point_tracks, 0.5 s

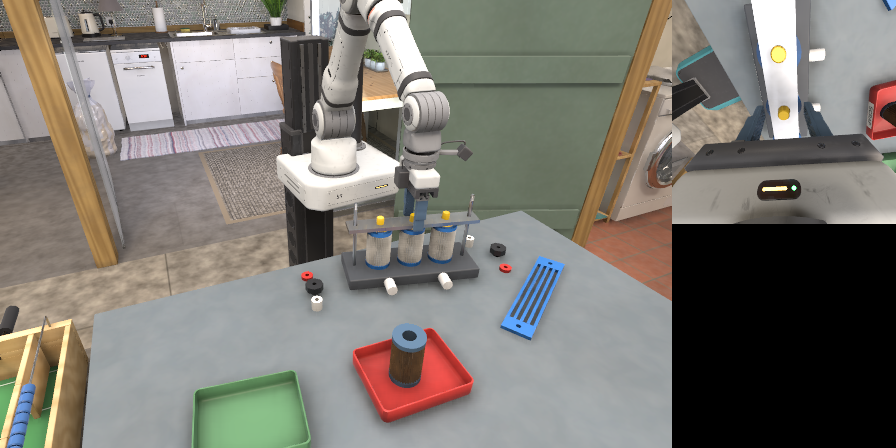R 163 -14 894, -1 86 51, 16 51 -85, 56. Camera 583, 0 -86 -51
0: (418.4, 163.6, 0.833)
1: (406.9, 207.9, 0.926)
2: (418.2, 225.7, 0.862)

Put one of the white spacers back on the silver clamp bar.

0: (421.0, 132.7, 0.800)
1: (409.0, 182.0, 0.893)
2: (420.3, 198.4, 0.829)
